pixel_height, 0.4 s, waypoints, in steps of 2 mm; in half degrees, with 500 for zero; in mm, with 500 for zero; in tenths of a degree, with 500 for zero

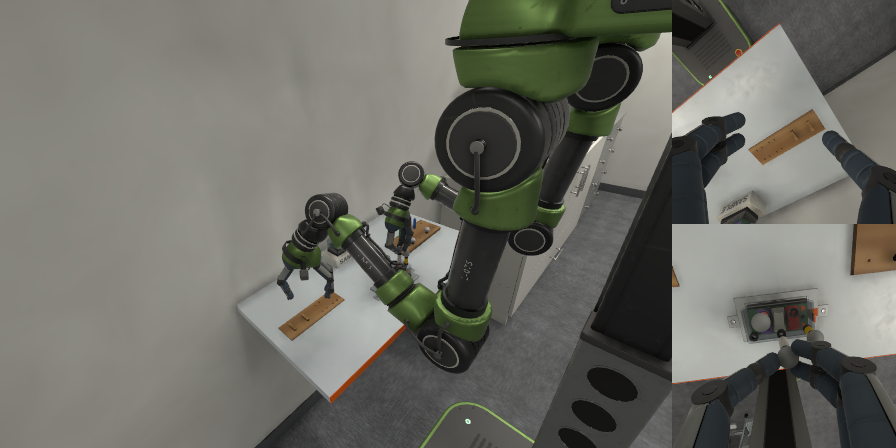R 145 607 836, 5 100 4, 73 -6 68, 8, tips 0 -11 143, 12 15 146, -12 13 145. L -118 551 603, 0 100 0, -100 0 -7, 76, tips 0 47 145, 12 -46 147, -12 -46 147. Base. Camera 1611, -5 51 86, 100 9 0

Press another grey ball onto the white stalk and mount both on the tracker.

R398252495499498500492t500520490i500480491m500482493 L308291530500500500501t500501500i500499500m500500500 B500500500
